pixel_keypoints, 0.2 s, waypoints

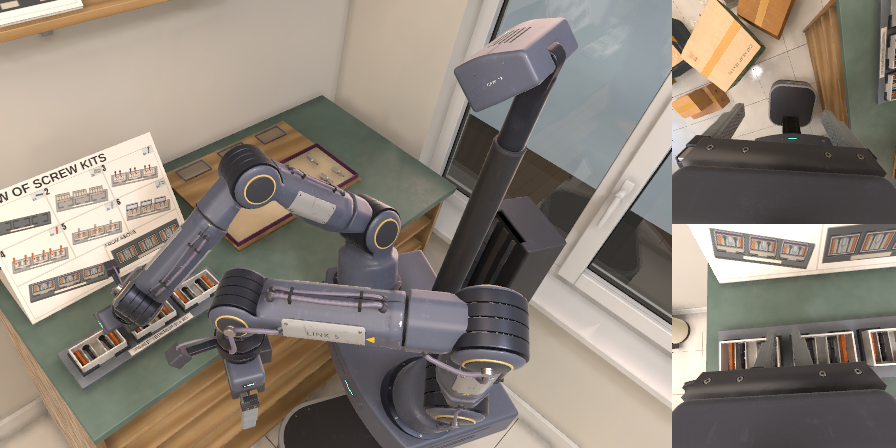R -476 197 1208, -51 23 83, 70 -44 56, 21. L -152 255 873, -13 69 71, -34 -70 62, 110. Base. Camera 1135, 13 -69 -71

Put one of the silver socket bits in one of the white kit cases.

R309596525290617524307601523 L403678501394688500413796500 B500500500
